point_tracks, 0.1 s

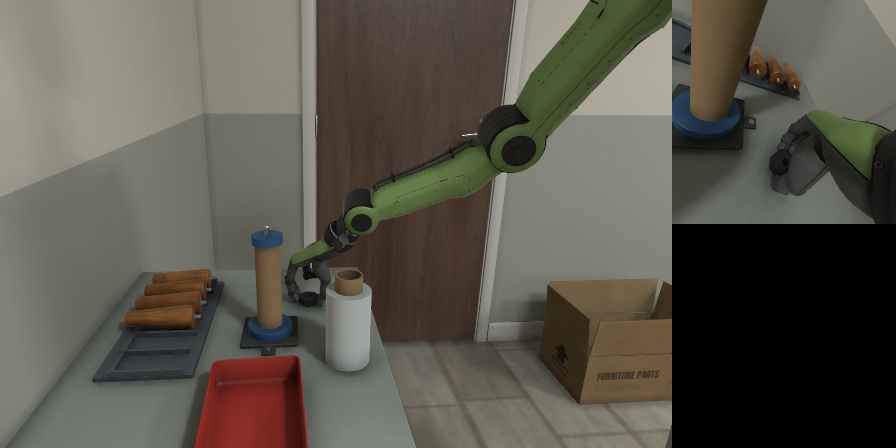R -56 151 950, -1 95 30, -89 -15 43, 36, tips 14 21 124, 24 72 125, 6 73 125, -10 42 58. Camera 1251, 1 -95 -30
0: (307.5, 241.4, 0.914)
1: (320.0, 299.4, 0.938)
2: (296.2, 293.5, 0.962)
3: (0.014, 0.021, 0.124)
4: (0.024, 0.072, 0.125)
5: (0.006, 0.073, 0.125)
6: (-0.010, 0.042, 0.058)

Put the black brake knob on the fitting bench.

0: (307.8, 241.7, 0.914)
1: (317.1, 298.9, 0.941)
2: (299.7, 294.7, 0.959)
3: (0.015, 0.027, 0.123)
4: (0.023, 0.068, 0.124)
5: (0.006, 0.071, 0.124)
